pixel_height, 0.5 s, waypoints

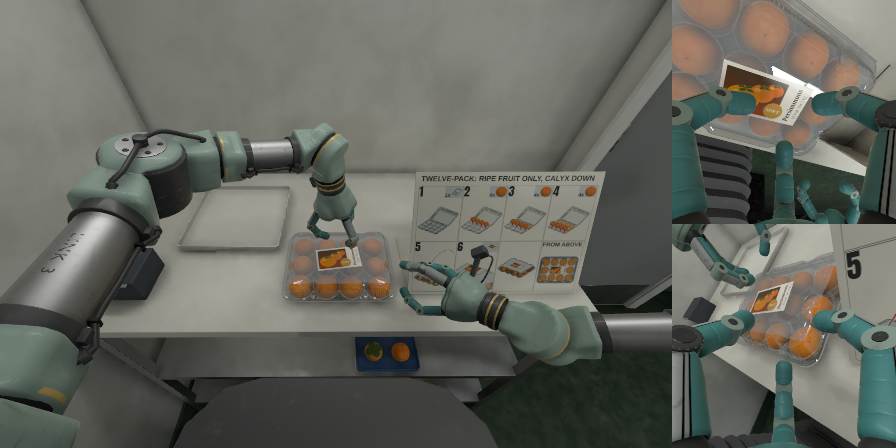R 161 502 343, -66 33 67, 46 89 2, 59, tips 0 -38 147, 33 19 147, -33 19 147. L 11 507 462, 14 99 0, 48 -7 87, 53, tips 0 35 137, 30 -17 137, -30 -17 137. Base. Head 0 45. Camera 625, 0 71 70, 100 0 0

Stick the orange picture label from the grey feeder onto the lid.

R411274123500500500501t500500500i500501500m500500500 L325221166500501500503t500502501i500499500m499498500 B500500500
